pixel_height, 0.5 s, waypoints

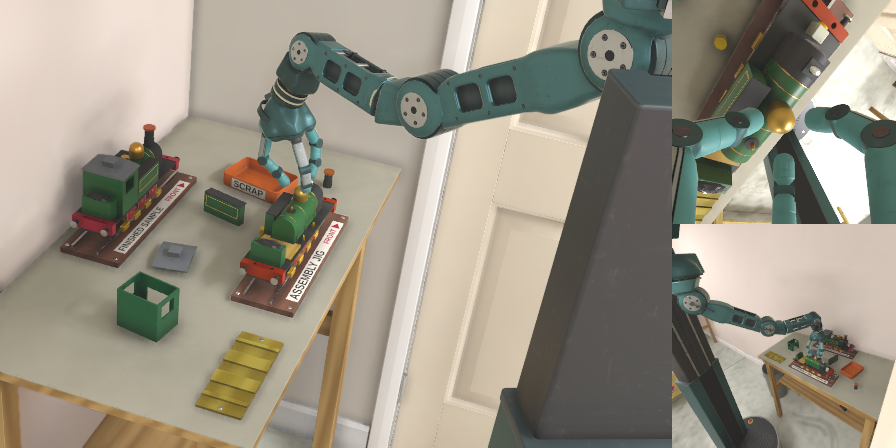R 42 862 1539, 30 96 -2, 94 -29 -18, 40, tips 0 -27 152, 24 14 152, -26 15 153. Base. Camera 1013, 7 52 85, 99 -12 0

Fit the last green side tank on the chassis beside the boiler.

R282168167521410473563t500468500i528516500m472516500 B500500500
